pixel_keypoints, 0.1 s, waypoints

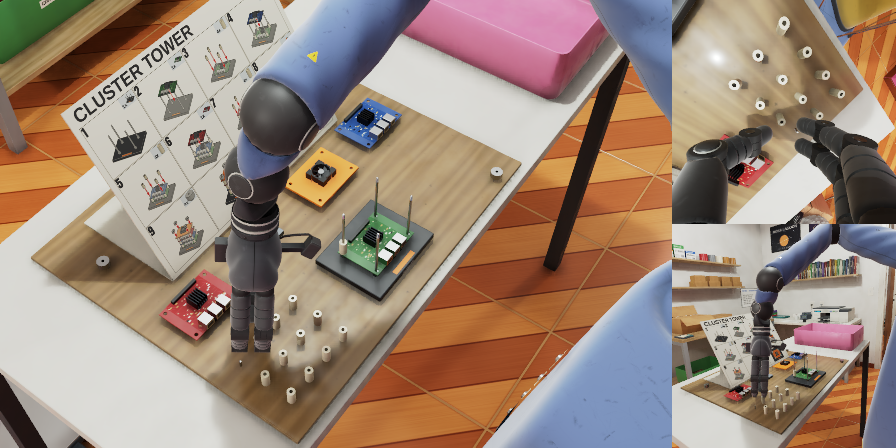R -117 138 1200, -9 76 64, 7 65 -76, 30, tips 0 -27 177, 15 25 178, -15 26 178. Camera 1088, 0 -62 -78

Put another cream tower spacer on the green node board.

R418553503415633499416666505t500505500i500495500m500495500
